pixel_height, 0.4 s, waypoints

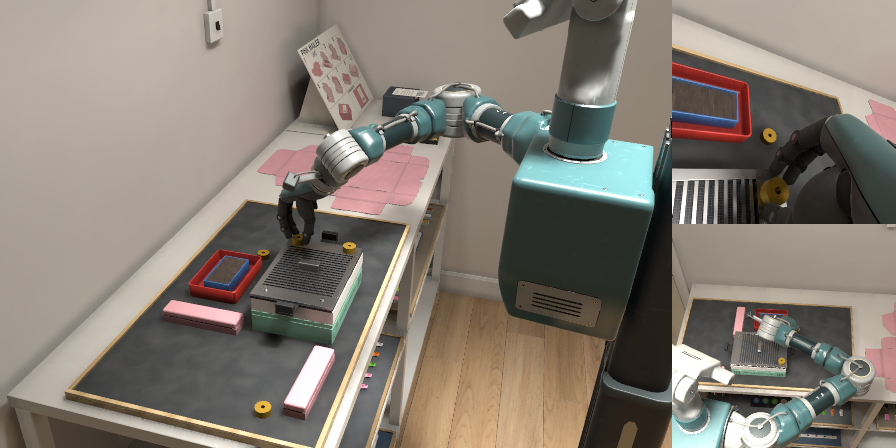R -65 629 1114, 0 100 0, -68 0 73, 23, tips 13 26 124, 24 64 125, 6 64 125, -10 43 56, -22 42 51. Base. Camera 743, 1 48 88, 100 -2 0

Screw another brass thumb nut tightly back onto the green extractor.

R296233115500404500517t501493500i500510500m500511500r500499505l500499504 B500500500
